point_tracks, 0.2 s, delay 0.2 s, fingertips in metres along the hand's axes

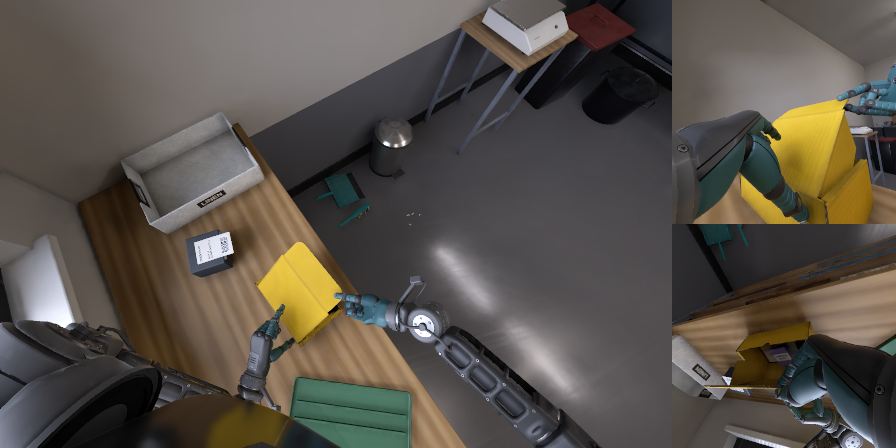R 8 185 674, -96 -26 6, -6 42 91, 0, tips 15 40 124, 17 53 125, 7 45 63, -10 43 55. L -137 282 739, 49 -38 78, 19 92 33, 71, tips 15 12 123, 15 -104 124, 6 -43 74, -10 -40 66. Base. Head 26 69. Camera 895, 0 -36 -93
0: (383.9, 309.0, 0.667)
1: (338.3, 295.1, 0.665)
2: (337.8, 296.4, 0.683)
3 thumb: (0.015, 0.040, 0.124)
4 index: (0.017, 0.053, 0.125)
5 middle: (0.007, 0.045, 0.063)
6 ring: (-0.010, 0.043, 0.055)
10: (254.6, 357.4, 0.646)
11: (289.8, 336.6, 0.755)
12: (281.7, 310.7, 0.724)
13 thumb: (0.015, 0.012, 0.123)
14 index: (0.015, -0.104, 0.124)
15 middle: (0.006, -0.043, 0.074)
16 ring: (-0.010, -0.040, 0.066)
base: (0.000, 0.000, 0.000)
head: (0.448, 1.201)

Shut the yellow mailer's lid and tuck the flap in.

0: (379.5, 317.5, 0.690)
1: (339.3, 295.4, 0.684)
2: (337.4, 297.8, 0.700)
3 thumb: (0.022, 0.066, 0.112)
4 index: (0.020, 0.033, 0.115)
6 ring: (-0.010, 0.043, 0.056)
10: (254.5, 357.4, 0.646)
11: (289.7, 336.4, 0.755)
12: (281.7, 310.8, 0.725)
13 thumb: (0.016, 0.011, 0.123)
